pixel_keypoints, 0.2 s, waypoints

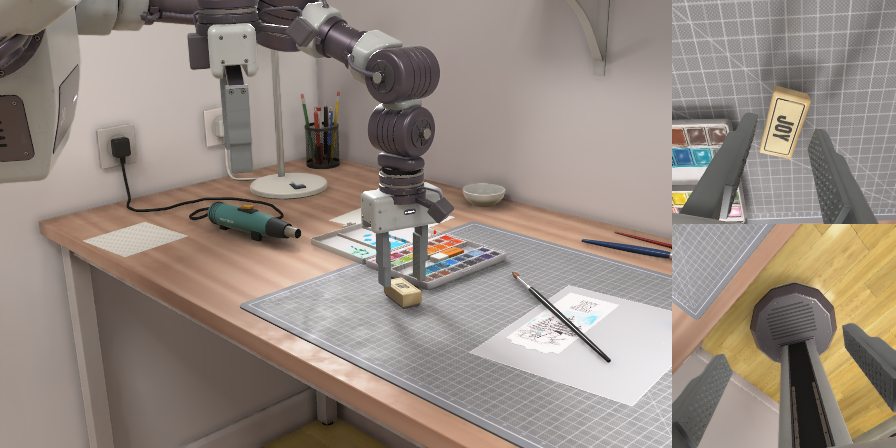R -110 -85 946, 3 95 32, 18 31 -94, 104. L 98 83 1242, 3 95 32, -91 15 -38, 46. Camera 511, -3 -95 -32

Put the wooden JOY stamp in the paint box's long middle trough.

R394225500 L564487505545608505584595505
